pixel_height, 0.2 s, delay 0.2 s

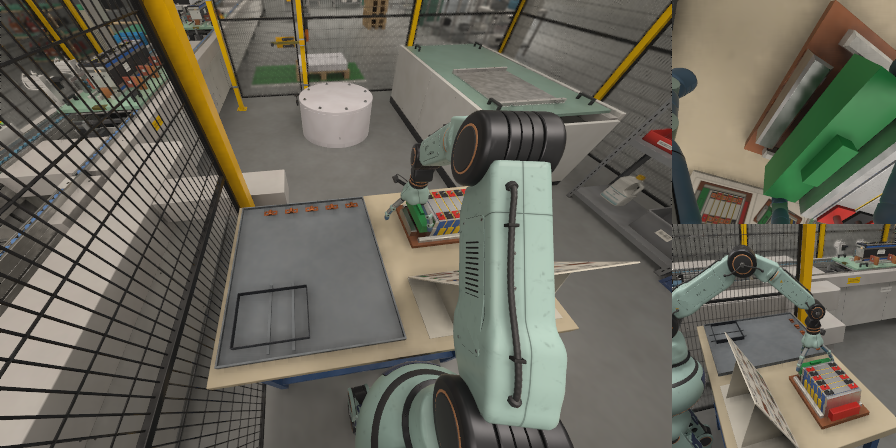R 274 627 563, 6 100 0, 99 -5 14, 142, tips 0 -84 143, 85 43 137, -84 42 138. Base. Camera 705, 0 77 64, 100 0 0

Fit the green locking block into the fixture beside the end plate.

R407216060500500499500t500500500i484497507m515497507 B500500500
